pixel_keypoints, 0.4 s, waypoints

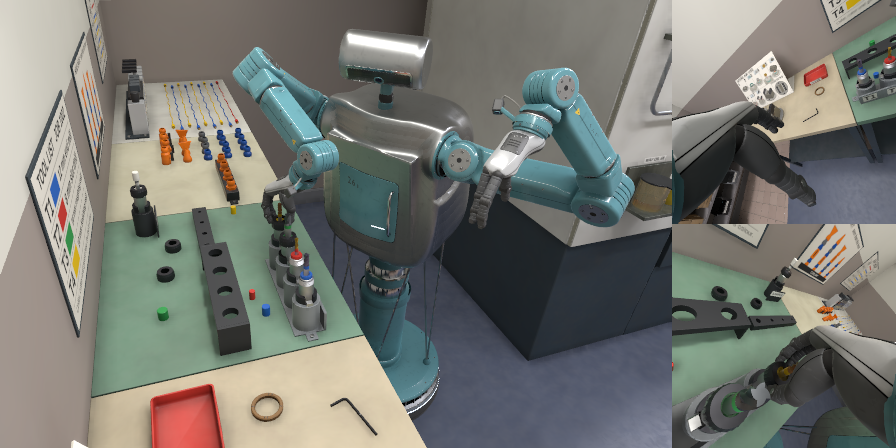R -135 -8 1186, -4 85 53, -76 -37 54, 34, tips 15 22 124, 24 71 126, 6 72 125. L 280 -32 881, -4 85 52, 65 -38 66, 96, tips 15 12 123, 21 -106 124, 4 -106 125. Base. Camera 1604, 4 -85 -52

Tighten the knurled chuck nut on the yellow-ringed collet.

R443427500454498504433489496t501498500i500502500m500502500 L668379500 B500500500
